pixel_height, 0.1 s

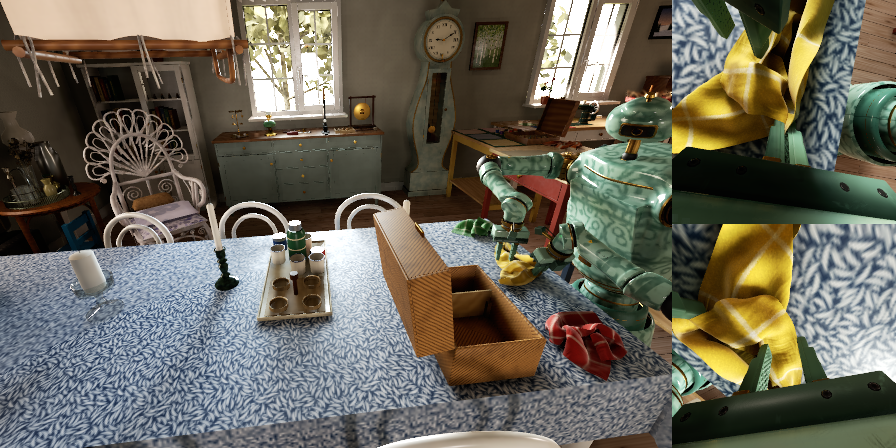R 604 649 1000, 0 100 1, -98 0 21, 34. L 679 658 916, -5 91 42, 100 1 10, 2. Base. Camera 683, -1 44 90, 100 3 0

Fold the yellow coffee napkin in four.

R504257030500500500500 L536271025500500500499 B500500500
